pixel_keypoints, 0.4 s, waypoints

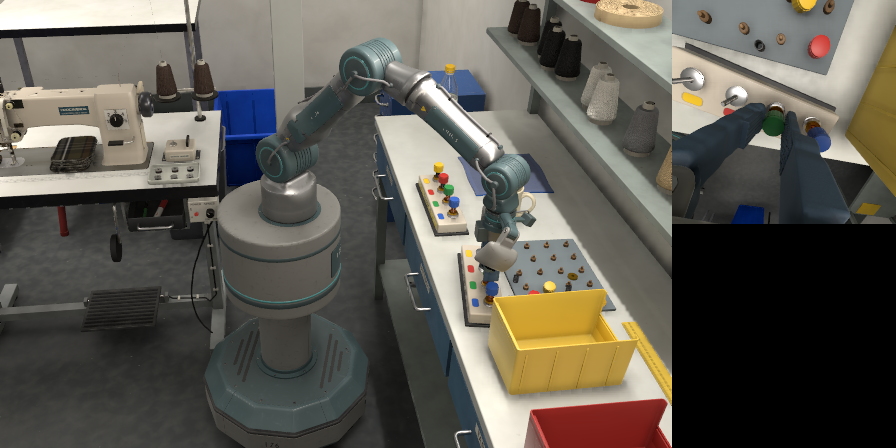R 340 111 1524, 0 83 56, 3 56 -83, 24. Camera 1025, 0 -83 -56

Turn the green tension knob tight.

R656506501653562503646584498
